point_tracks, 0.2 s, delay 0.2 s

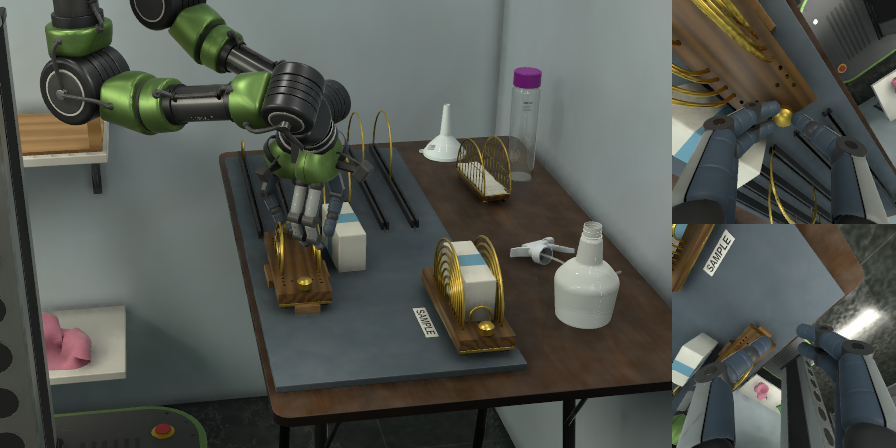R -22 12 1618, -1 91 42, -50 36 -79, 28, tips 0 -23 145, 12 22 146, -12 22 146. L -83 -5 1936, -1 91 41, -81 -25 53, 13, tips 0 16 144, 12 -13 145, -12 -14 145. Base. Camera 888, 1 -90 -43
0: (319.9, 154.2, 1.567)
1: (328.2, 225.5, 1.637)
2: (311.2, 237.7, 1.599)
3: (0.000, -0.023, 0.145)
4: (0.012, 0.022, 0.146)
5: (-0.012, 0.022, 0.146)
10: (286.7, 155.4, 1.886)
11: (279.9, 217.8, 1.945)
12: (294.8, 222.5, 1.928)
13: (0.000, 0.016, 0.144)
14: (0.012, -0.013, 0.145)
15: (-0.012, -0.014, 0.145)
base: (0.000, 0.000, 0.000)

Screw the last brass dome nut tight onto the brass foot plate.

3: (0.000, -0.024, 0.145)
5: (-0.012, 0.023, 0.146)
10: (287.2, 155.7, 1.885)
11: (288.6, 217.6, 1.945)
12: (287.2, 222.6, 1.927)
13: (0.000, 0.003, 0.139)
14: (0.012, -0.006, 0.142)
15: (-0.012, -0.006, 0.142)
